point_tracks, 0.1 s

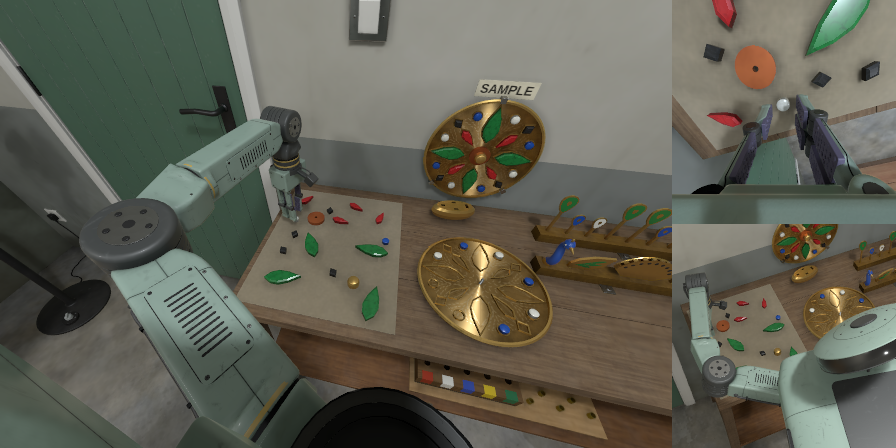R -120 -43 727, 0 72 70, -52 59 -61, 30. Base. Camera 1305, 0 -72 -70
0: (287.6, 172.4, 0.644)
1: (298.4, 203.4, 0.743)
2: (287.6, 213.1, 0.712)
base: (0.000, 0.000, 0.000)

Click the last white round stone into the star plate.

0: (288.2, 173.5, 0.646)
1: (298.9, 204.2, 0.745)
2: (288.1, 213.9, 0.715)
